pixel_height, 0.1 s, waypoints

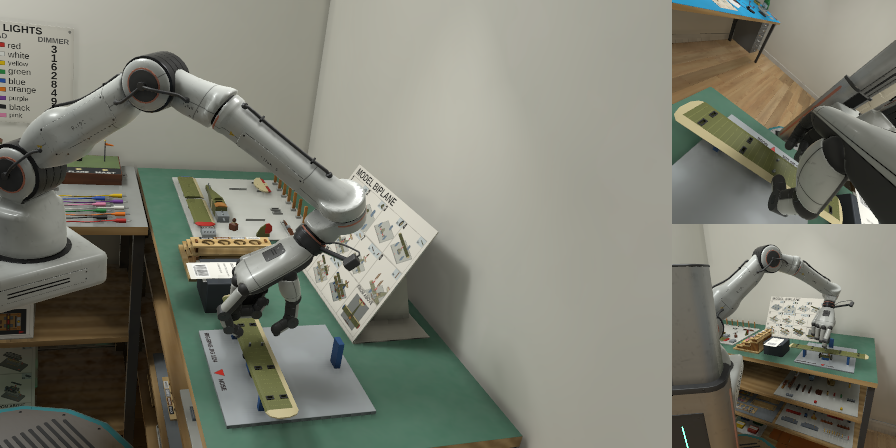R -39 704 1121, -2 100 3, -94 -1 -35, 32, tips 22 30 159, 22 104 161, 9 61 105, -14 57 94, -30 56 84. Base. Camera 793, 6 38 92, 99 -16 0

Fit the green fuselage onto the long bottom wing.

R257327103500500500501t500499500i500500500m500500500r500500500l500500500 B500500501
